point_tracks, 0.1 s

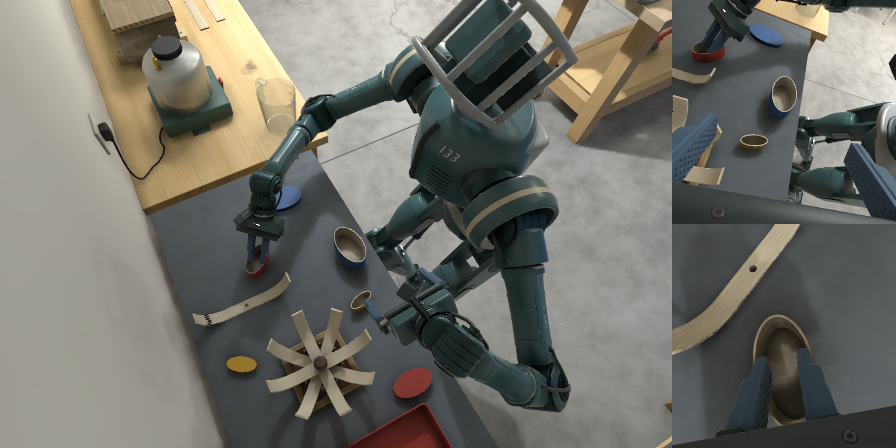R -207 88 1180, -17 89 42, -95 -26 17, 24. L 115 125 848, -31 -30 90, 87 -47 14, 110. Base. Camera 1093, -1 -51 -86
0: (260.6, 215.3, 1.130)
1: (263.9, 258.7, 1.176)
2: (248.4, 254.1, 1.183)
10: (427.4, 320.3, 0.739)
11: (425.0, 272.2, 0.857)
12: (366.4, 306.1, 0.839)
base: (0.000, 0.000, 0.000)

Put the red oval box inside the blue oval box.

0: (260.4, 214.5, 1.127)
1: (264.2, 258.2, 1.173)
2: (247.6, 253.4, 1.181)
